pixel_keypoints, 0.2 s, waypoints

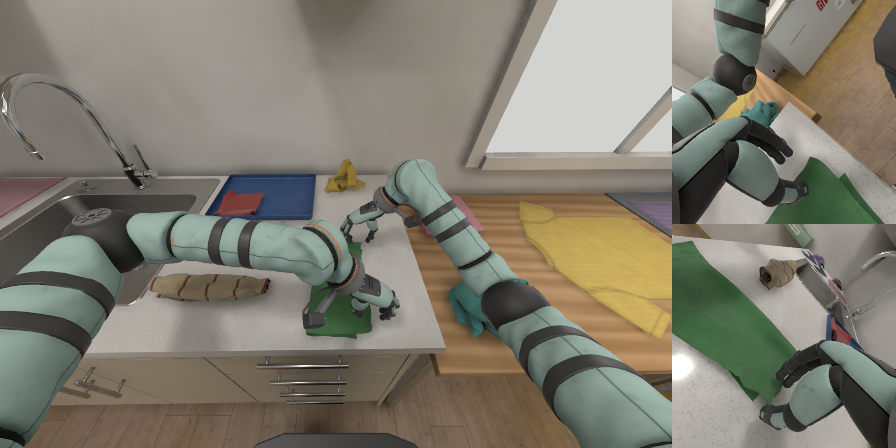R 60 38 579, 0 73 68, -100 -5 6, 33, tips 12 17 104, 18 62 105, 4 62 105. L 68 172 430, 0 69 72, -100 -2 3, 31, tips 13 -17 104, 18 -61 105, 4 -61 105. Base. Head 0 35. Camera 1364, 0 -73 -68

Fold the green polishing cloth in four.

R525470508530526507513524506t500500500i500500500m500499500 L540590521519635518549635515t500500500i500500500m500499500 B500500500
